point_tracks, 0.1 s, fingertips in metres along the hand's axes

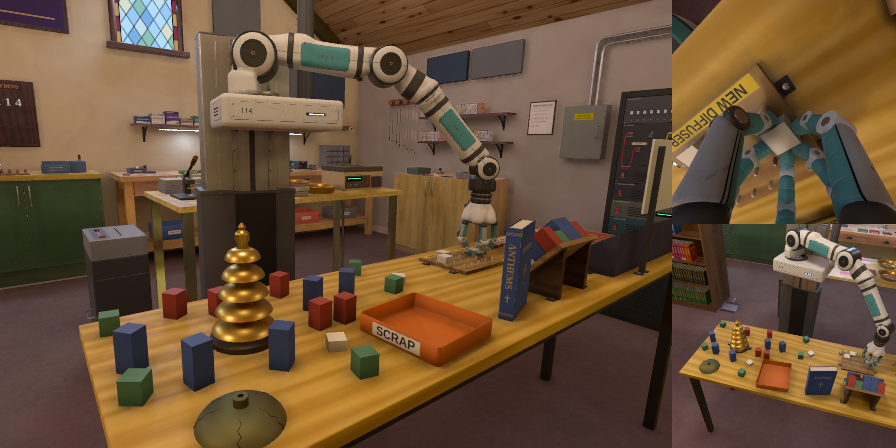R 427 81 1245, -3 98 21, 61 19 -77, 27, tips 0 -28 148, 22 -3 145, 6 17 144, -8 17 144, -22 -3 146. Camera 1055, 2 -98 -19
0: (478.2, 211.1, 1.219)
1: (467.4, 247.7, 1.263)
2: (480.8, 251.3, 1.226)
3 thumb: (0.000, -0.028, 0.148)
4 index: (0.022, -0.003, 0.145)
5 middle: (0.006, 0.017, 0.144)
6 ring: (-0.008, 0.017, 0.144)
7 little: (-0.022, -0.003, 0.146)

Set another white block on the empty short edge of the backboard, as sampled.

0: (477.9, 211.2, 1.220)
1: (467.2, 247.9, 1.263)
2: (480.5, 251.5, 1.227)
4 index: (0.022, -0.002, 0.145)
5 middle: (0.006, 0.017, 0.143)
6 ring: (-0.008, 0.017, 0.143)
7 little: (-0.023, -0.003, 0.145)
